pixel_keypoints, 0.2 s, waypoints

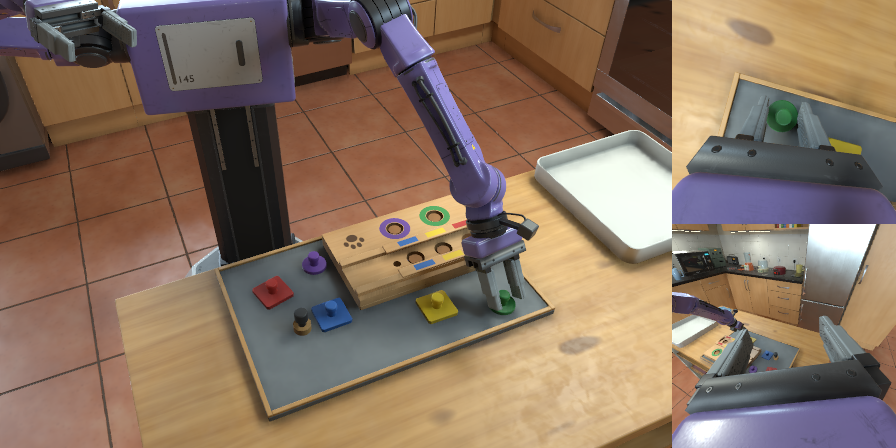R -356 -273 944, 74 53 -41, -64 39 -66, 94. L 301 129 1112, 29 93 21, -88 35 -32, 42. Camera 901, -4 -74 -67

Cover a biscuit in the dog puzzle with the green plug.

R220181500297217500230240500 L652514502
